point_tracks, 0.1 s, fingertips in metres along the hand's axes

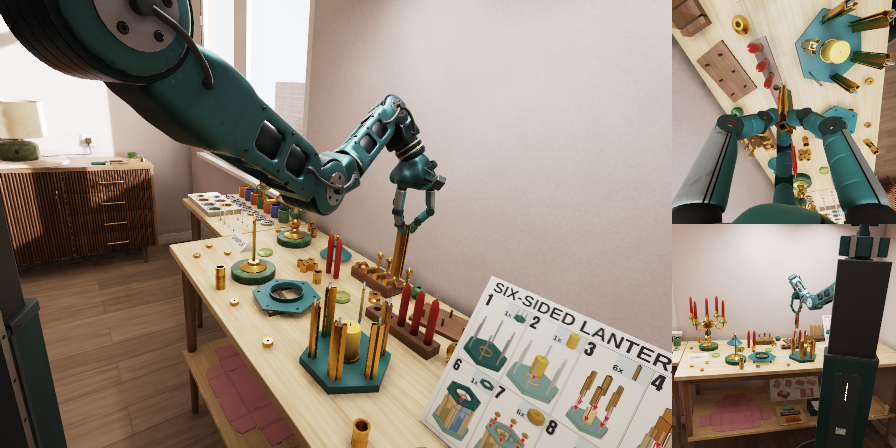R 155 4 784, -9 94 32, -98 -14 15, 8, tips 0 -13 152, 8 5 152, -12 7 152. Base. Camera 544, 9 -94 -33
0: (412.9, 171.9, 0.746)
1: (410.5, 225.8, 0.782)
2: (398.1, 224.0, 0.786)
3 thumb: (0.000, -0.013, 0.152)
4 index: (0.008, 0.005, 0.152)
5 middle: (-0.012, 0.007, 0.152)
base: (0.000, 0.000, 0.000)

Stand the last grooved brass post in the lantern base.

0: (407.8, 167.1, 0.737)
1: (406.7, 221.8, 0.774)
2: (392.0, 220.0, 0.777)
3 thumb: (0.000, 0.009, 0.139)
4 index: (-0.015, -0.010, 0.134)
5 middle: (0.013, -0.011, 0.133)
